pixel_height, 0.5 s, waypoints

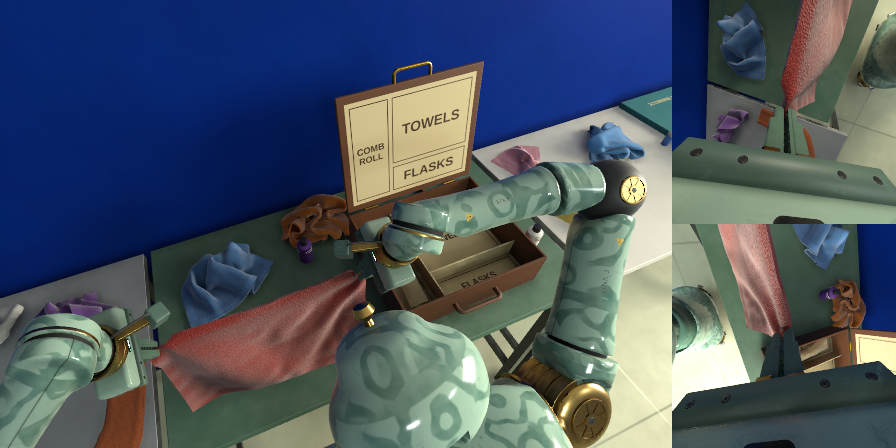R 24 592 397, -34 90 27, -35 -38 86, 3. L -331 592 255, -2 91 40, 35 38 -85, 4. Base. Camera 924, -3 75 66, 100 5 0

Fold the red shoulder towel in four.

R359277290499500500501 L158352289499500500496 B500500500
